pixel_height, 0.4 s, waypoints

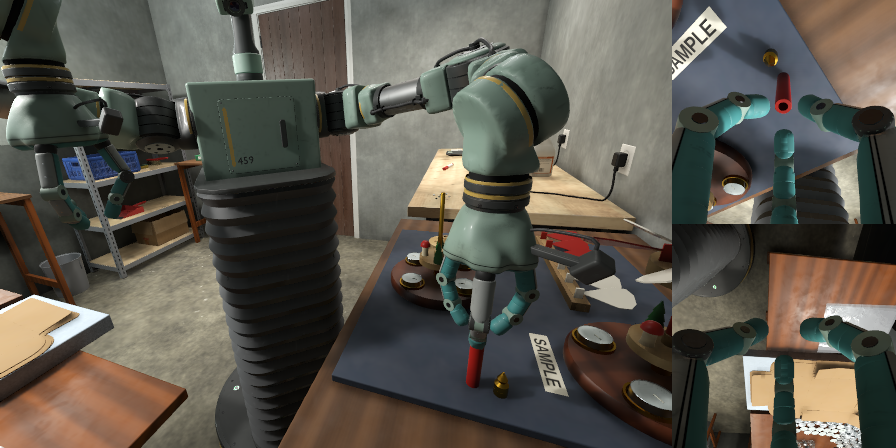R -344 109 390, 0 100 0, -72 0 -69, 31, tips 0 -23 146, 20 12 147, -20 12 146. L 156 247 293, 0 100 0, -47 0 -88, 28, tips 0 22 147, 19 -11 146, -19 -11 147. Base. Camera 352, -2 35 94, 100 6 0

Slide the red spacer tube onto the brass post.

R089213243500500500499t500500500i500500500m500500500 L476345074500500500501t500500500i501500500m499500500 B500500500
